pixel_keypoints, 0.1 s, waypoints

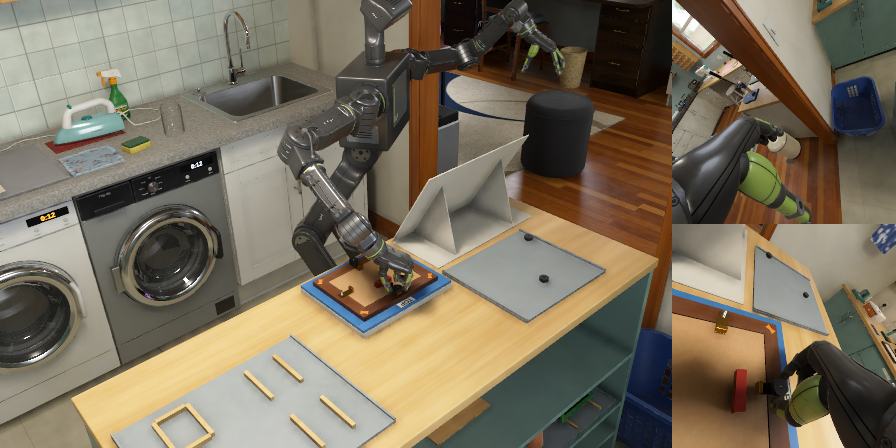R 156 161 1690, 5 87 50, 99 -12 11, 13, tips 15 28 124, 15 68 126, 7 45 63, -10 42 56, -22 42 51. L 702 -521 2259, 6 86 50, -94 -12 32, 96, tips 15 12 123, 21 -106 124, 4 -106 125, -13 -107 122, -28 -104 102. Base. Camera 1061, -6 -86 -50

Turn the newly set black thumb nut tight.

R559533500553597495566587505t500500500i500499500m500500500r500499501l500500500 L707219500 B500500499
